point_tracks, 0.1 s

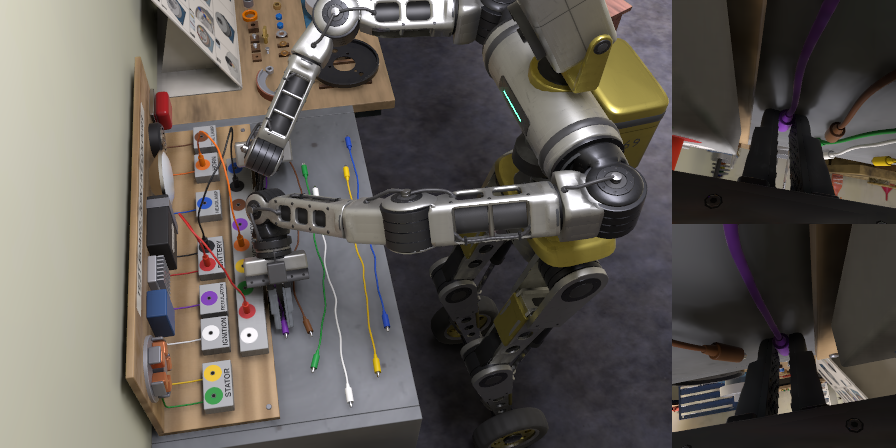R -155 -164 1561, -10 -19 98, -99 12 -8, 10. L -94 175 1311, 13 99 11, 98 -14 10, 10. Base. Camera 1174, -1 -59 -81
0: (262.7, 151.8, 1.443)
1: (269.5, 145.9, 1.562)
2: (255.7, 147.5, 1.559)
10: (273.4, 254.8, 1.298)
11: (291.2, 318.8, 1.312)
12: (274.5, 321.4, 1.309)
base: (0.000, 0.000, 0.000)

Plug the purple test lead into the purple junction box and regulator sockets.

0: (263.5, 145.1, 1.431)
1: (268.2, 142.3, 1.550)
2: (258.6, 143.0, 1.549)
10: (273.6, 251.1, 1.283)
11: (289.0, 315.5, 1.302)
12: (278.0, 317.4, 1.300)
